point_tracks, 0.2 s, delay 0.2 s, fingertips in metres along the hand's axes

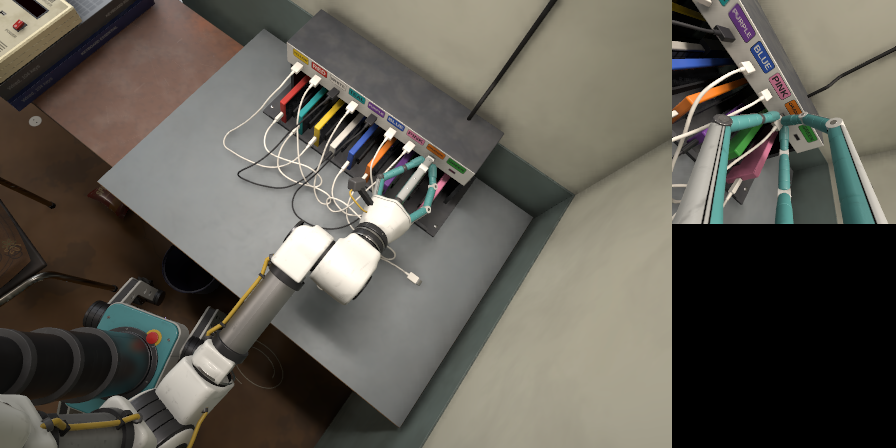R 173 -115 780, 55 -66 51, 81 29 -51, 6, tips 0 -14 199, 1 1 195, -11 7 199. Base. Camera 841, 8 -31 -95
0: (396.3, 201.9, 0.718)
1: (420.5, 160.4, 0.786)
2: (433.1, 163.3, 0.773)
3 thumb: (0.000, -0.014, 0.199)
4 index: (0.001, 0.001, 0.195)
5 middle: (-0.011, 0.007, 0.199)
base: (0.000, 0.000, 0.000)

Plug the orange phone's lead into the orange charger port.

0: (402.0, 204.3, 0.717)
1: (423.2, 160.7, 0.785)
2: (433.2, 162.4, 0.775)
3 thumb: (0.000, -0.005, 0.196)
4 index: (0.001, 0.000, 0.195)
5 middle: (0.000, -0.006, 0.193)
